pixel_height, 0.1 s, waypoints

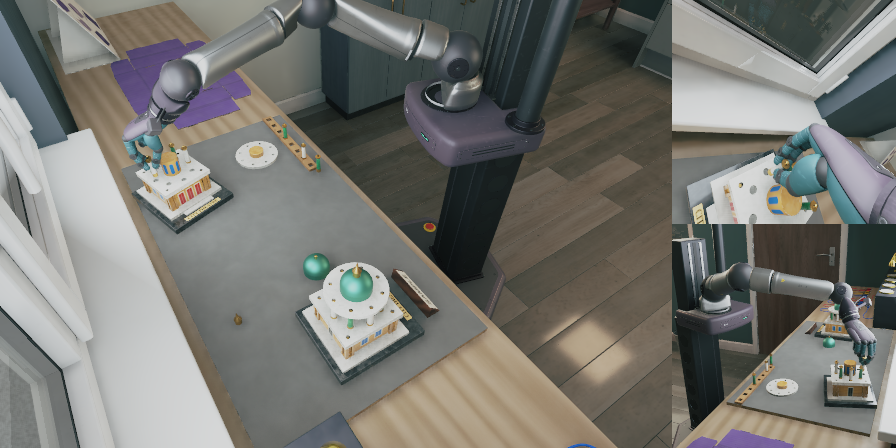R -423 653 811, -2 100 3, -100 -2 8, 2, tips 16 39 124, 24 56 125, 6 55 125, -10 41 59, -21 40 54. Base. Camera 798, 0 73 69, 100 1 0

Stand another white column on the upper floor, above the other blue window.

R151164138492500504498t500506498i499497499m499498499r500500500l500500500 B499500500
